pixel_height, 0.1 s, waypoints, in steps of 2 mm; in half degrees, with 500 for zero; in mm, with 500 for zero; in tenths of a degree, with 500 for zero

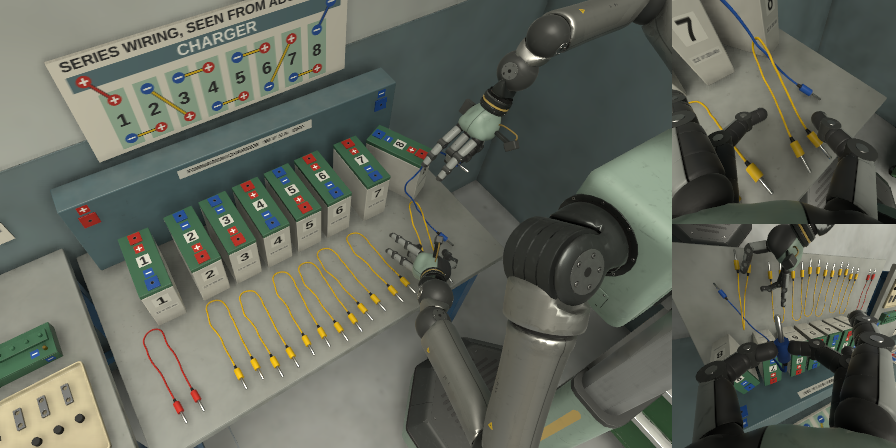R 283 807 730, -36 90 -23, -71 -42 -56, 9, tips 0 -16 128, 23 78 145, 0 11 130, -23 79 144. L 271 1080 671, 13 53 84, 98 7 -20, 52, tips 0 42 145, 23 -103 129, 0 -27 147, -23 -103 129. Base. Camera 1918, 2 82 57, 100 -2 0

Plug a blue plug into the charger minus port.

R459144585500501500491t500508496i500500500m500486492r500500500 L428250419500500500486t500486500i500500499m500503500r500500499 B500499500
